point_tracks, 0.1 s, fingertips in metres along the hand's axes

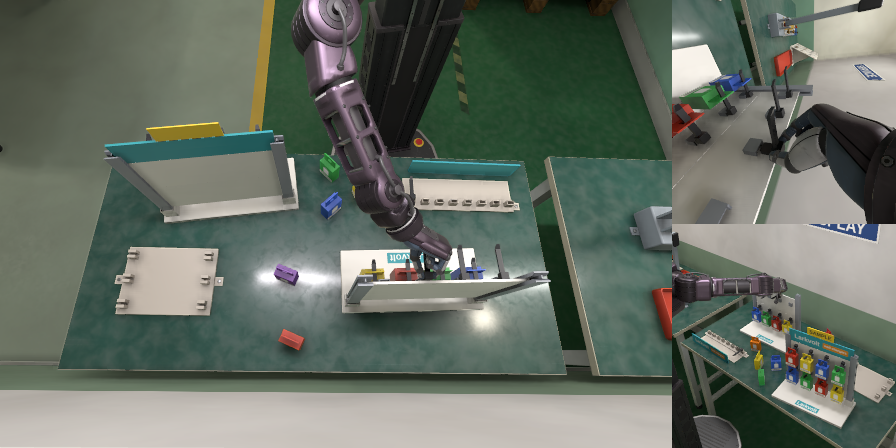R 174 95 647, 4 88 48, 100 -3 -1, 3, tips 15 29 104, 15 52 105, 6 38 53, -9 36 47, -18 35 43. Base. Camera 920, 4 -34 -94
0: (433.3, 217.3, 0.590)
1: (420.8, 273.7, 0.647)
2: (432.9, 273.3, 0.647)
3 thumb: (0.015, 0.029, 0.104)
4 index: (0.015, 0.052, 0.105)
5 middle: (0.006, 0.038, 0.053)
6 ring: (-0.009, 0.036, 0.047)
7 little: (-0.018, 0.035, 0.043)
base: (0.000, 0.000, 0.000)

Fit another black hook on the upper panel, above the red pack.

0: (432.2, 218.6, 0.596)
1: (420.9, 274.3, 0.653)
2: (431.5, 274.0, 0.653)
3 thumb: (0.018, 0.052, 0.095)
4 index: (0.017, 0.029, 0.095)
6 ring: (-0.009, 0.035, 0.047)
